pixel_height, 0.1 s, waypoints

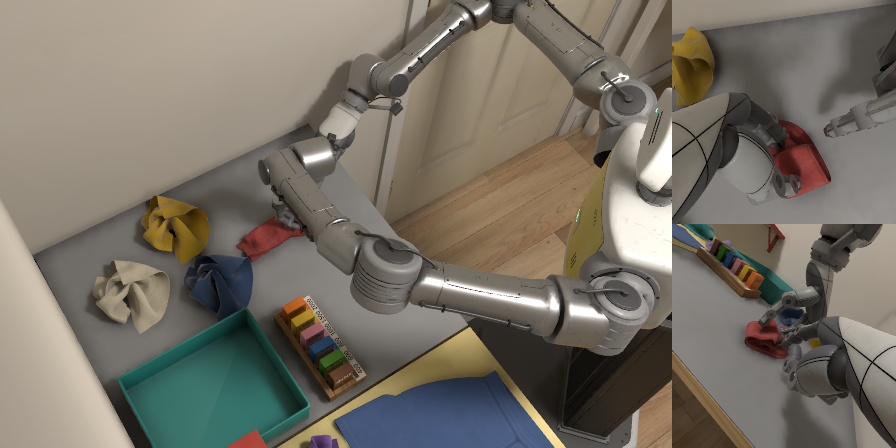R 67 1467 1048, -20 94 -28, -55 -34 -76, 0, tips 27 86 101, 31 118 131, 5 44 71, -10 41 63. L 25 1467 922, 43 89 -11, 87 -45 -22, 30, tips 15 -28 134, 25 -74 135, 7 -74 135, -11 -75 132. Base. Camera 1504, 5 85 52, 100 -6 0

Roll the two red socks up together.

R327168037501499500500t500500501i499502500m500500500r500500500 L310215038499500501507t499505500i500496500m500496500r500496500 B500501499
